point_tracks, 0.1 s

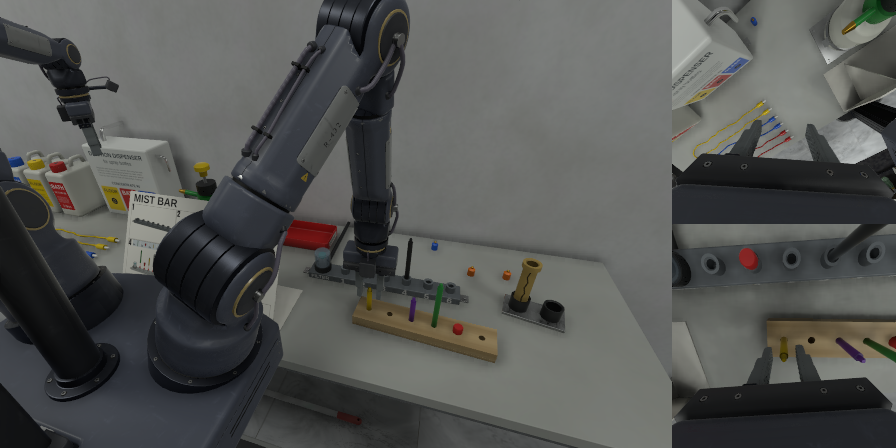R 77 154 765, 3 85 52, 96 12 -24, 32. L -646 -206 901, 3 86 52, 54 42 -73, 63. Base. Camera 613, -3 -85 -52
0: (370.0, 247.6, 0.702)
1: (357.3, 288.6, 0.771)
2: (380.0, 292.4, 0.758)
10: (75.8, 99.7, 0.839)
11: (95.3, 150.4, 0.871)
12: (94.8, 142.6, 0.932)
base: (0.000, 0.000, 0.000)

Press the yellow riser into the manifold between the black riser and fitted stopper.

0: (369.9, 247.8, 0.703)
1: (364.0, 290.0, 0.767)
2: (372.9, 291.5, 0.762)
10: (75.9, 99.7, 0.839)
11: (95.4, 150.4, 0.871)
12: (94.9, 142.6, 0.932)
